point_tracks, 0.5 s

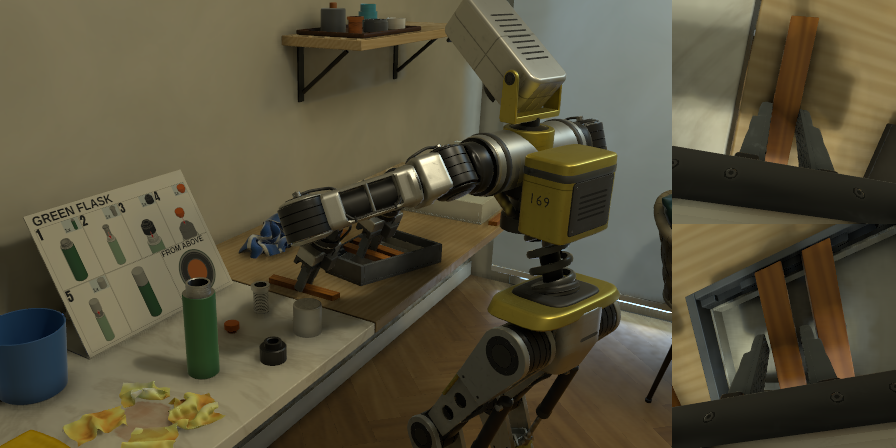R 78 66 1776, -30 76 57, 69 -24 68, 33. L -75 140 1671, -35 78 52, 54 -28 79, 25. Base. Camera 1491, 0 -94 -34
0: (382.1, 212.3, 1.708)
1: (359.1, 252.1, 1.758)
2: (373.1, 246.5, 1.794)
10: (320.6, 243.5, 1.609)
11: (308.7, 279.1, 1.689)
12: (297.7, 285.6, 1.653)
base: (0.000, 0.000, 0.000)

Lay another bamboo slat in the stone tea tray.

0: (393.0, 189.0, 1.716)
1: (369.8, 230.1, 1.762)
2: (382.2, 224.5, 1.801)
10: (333.4, 213.9, 1.612)
11: (318.4, 252.3, 1.683)
12: (313.4, 254.9, 1.667)
